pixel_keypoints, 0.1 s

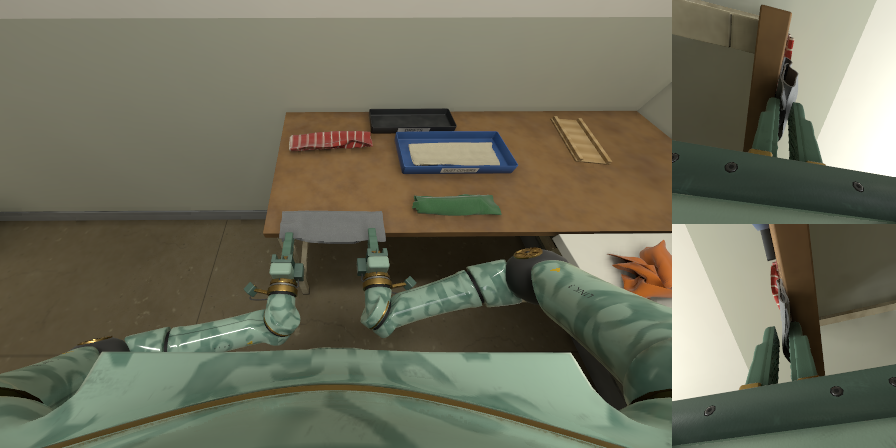R 97 29 613, 0 -81 58, 2 58 81, 12. L -125 41 605, 0 -83 56, 1 -56 -83, 11. Base. Head 0 58. Camera 547, 0 -53 -85

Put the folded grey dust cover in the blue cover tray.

R539577506535513512534519501 L447585510453518515454524504 B500500500 E500500
